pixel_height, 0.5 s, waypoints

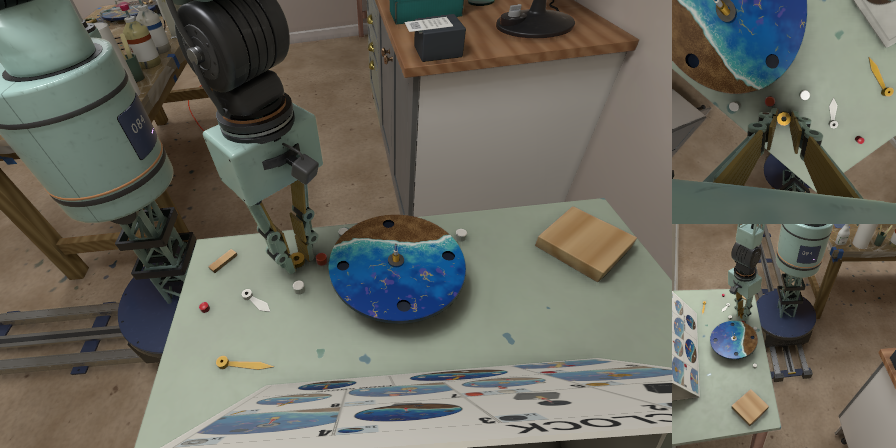R -118 468 414, 0 100 0, -77 0 -64, 25. Camera 493, -7 70 71, 99 11 0

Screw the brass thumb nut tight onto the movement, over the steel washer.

R298232076500500500475
